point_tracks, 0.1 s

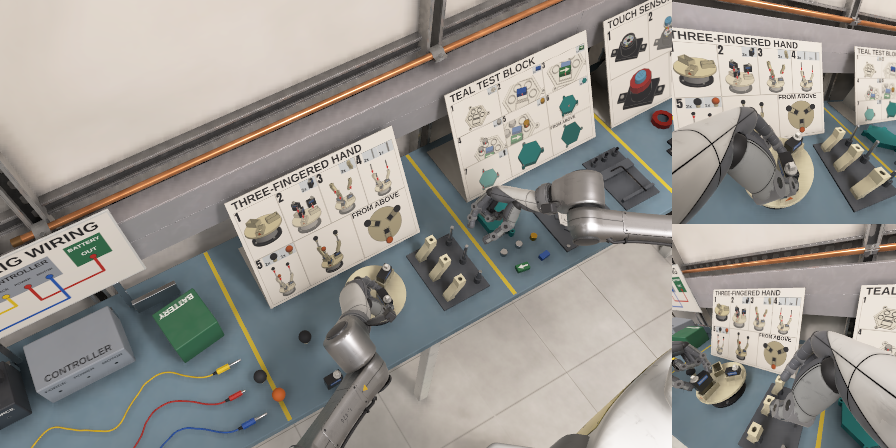R 314 13 1396, -48 73 48, -58 -68 45, 17, tips 15 27 134, 16 74 135, 7 47 80, -11 43 71. L 103 160 1405, 59 12 79, 48 74 -47, 21, tips 14 -25 134, 16 -75 135, 7 -49 67, -11 -47 60. Camera 1407, -5 -52 -85
0: (513.1, 187.4, 1.338)
1: (484.9, 235.0, 1.388)
2: (473.4, 223.4, 1.404)
3: (0.015, 0.027, 0.134)
4: (0.016, 0.074, 0.135)
5: (0.007, 0.047, 0.080)
6: (-0.011, 0.043, 0.071)
10: (350.4, 294.0, 1.310)
11: (386.7, 303.3, 1.396)
12: (377.2, 288.7, 1.415)
13: (0.014, -0.025, 0.134)
14: (0.016, -0.075, 0.135)
15: (0.007, -0.049, 0.067)
16: (-0.011, -0.047, 0.060)

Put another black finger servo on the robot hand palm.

0: (513.1, 187.3, 1.338)
1: (484.9, 235.0, 1.388)
2: (473.3, 223.4, 1.405)
3: (0.014, 0.027, 0.134)
10: (350.0, 294.3, 1.314)
11: (385.1, 301.0, 1.402)
12: (379.3, 291.9, 1.414)
13: (0.015, -0.057, 0.124)
14: (0.021, -0.045, 0.124)
15: (0.007, -0.048, 0.068)
